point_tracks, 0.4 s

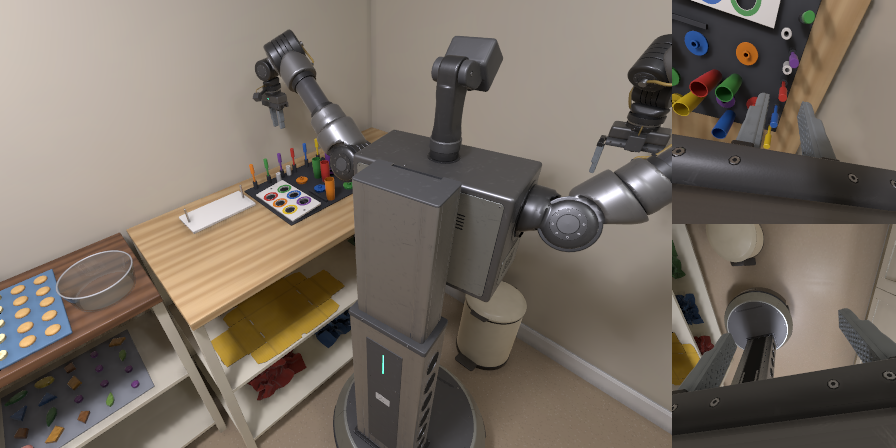R 717 -127 911, 7 81 59, 77 33 -54, 110. L -226 -395 1435, 9 80 59, -70 -37 62, 32. Base. Camera 754, -7 -81 -59
0: (640.7, 126.4, 0.841)
1: (590.3, 166.0, 0.946)
2: (652.4, 179.2, 0.876)
10: (272.0, 92.4, 1.364)
11: (274.0, 121.9, 1.451)
12: (281.9, 124.6, 1.419)
base: (0.000, 0.000, 0.000)

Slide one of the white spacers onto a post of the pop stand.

10: (277.8, 110.4, 1.417)
11: (277.7, 138.2, 1.500)
12: (287.2, 140.5, 1.475)
